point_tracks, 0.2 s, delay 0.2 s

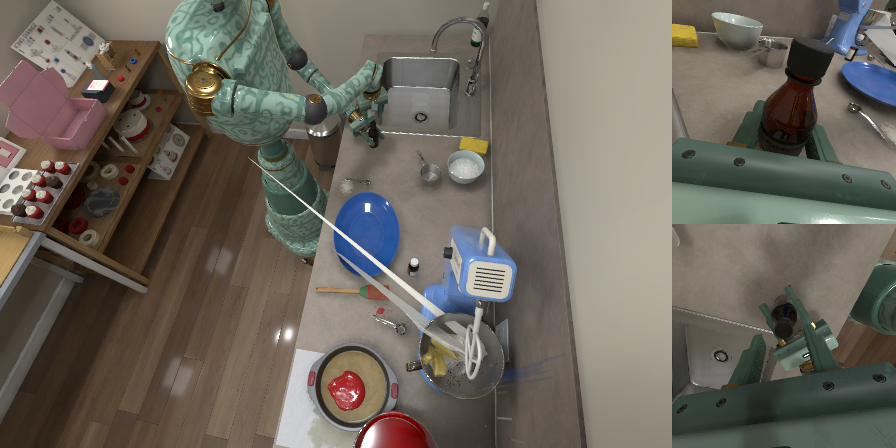R 147 -424 1397, 13 47 88, -94 33 -4, 46. L 175 -360 1490, 63 74 -23, -78 59 -21, 44. Base. Camera 2130, -12 -46 -88
0: (370.6, 93.3, 1.292)
1: (379.6, 114.3, 1.399)
2: (364.1, 119.6, 1.396)
10: (357.9, 119.6, 1.518)
11: (370.3, 142.7, 1.484)
12: (381.6, 134.6, 1.497)
base: (0.000, 0.000, 0.000)

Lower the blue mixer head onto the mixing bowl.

0: (370.1, 84.2, 1.208)
1: (376.8, 105.7, 1.320)
2: (366.1, 114.7, 1.306)
10: (357.5, 119.3, 1.520)
11: (367.0, 144.4, 1.482)
12: (384.1, 132.2, 1.502)
